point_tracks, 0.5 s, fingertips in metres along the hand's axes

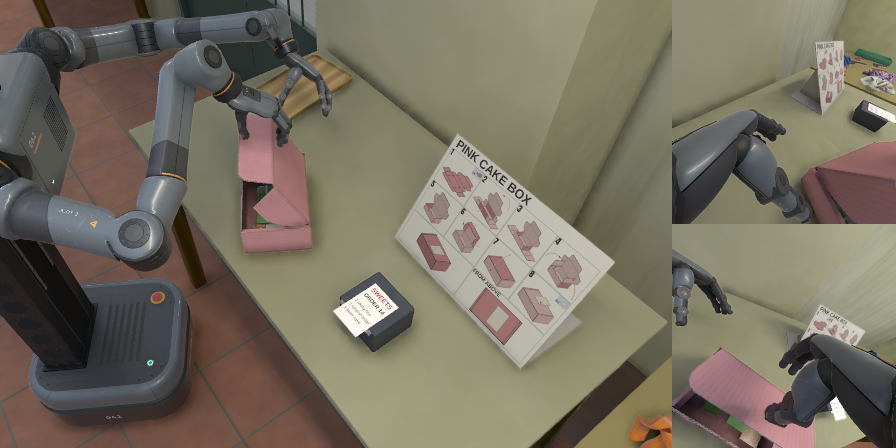R -160 -199 1244, -4 64 77, 99 -6 9, 57, tips 17 10 124, 27 83 125, 6 84 125, -16 84 121. L -84 -300 1462, -15 98 10, -98 -14 -11, 96, tips 17 13 122, 29 -105 124, 6 -107 124, -18 -107 121. Base. Camera 1107, 0 -63 -77
0: (257.9, 86.6, 1.151)
1: (243.8, 132.5, 1.240)
2: (279.4, 131.1, 1.247)
3 thumb: (0.017, 0.010, 0.124)
4 index: (0.027, 0.083, 0.125)
5 middle: (0.006, 0.084, 0.125)
6 ring: (-0.016, 0.084, 0.121)
10: (309.1, 58.3, 1.450)
11: (279.8, 102.1, 1.455)
12: (324.6, 109.4, 1.469)
13 thumb: (0.017, 0.013, 0.122)
14 index: (0.029, -0.105, 0.124)
15 middle: (0.006, -0.107, 0.124)
16 ring: (-0.018, -0.107, 0.121)
base: (0.000, 0.000, 0.000)

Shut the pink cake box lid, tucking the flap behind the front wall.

0: (258.3, 86.4, 1.153)
1: (244.1, 132.2, 1.242)
2: (279.7, 130.8, 1.249)
4 index: (0.027, 0.084, 0.125)
10: (309.1, 58.0, 1.451)
11: (279.9, 101.8, 1.457)
12: (324.7, 109.0, 1.470)
14 index: (0.030, -0.106, 0.124)
